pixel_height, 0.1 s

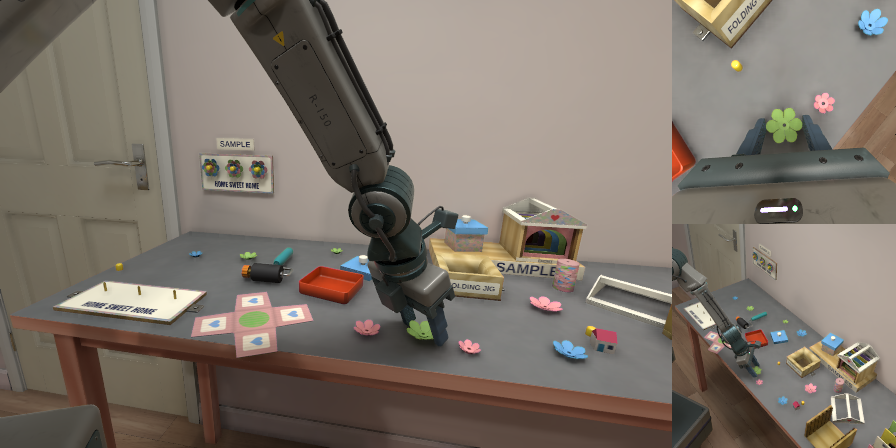R 138 276 440, 37 90 25, 56 0 -83, 52. Base. Camera 294, 1 26 96, 100 -2 0

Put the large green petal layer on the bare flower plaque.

R423324018500500500497
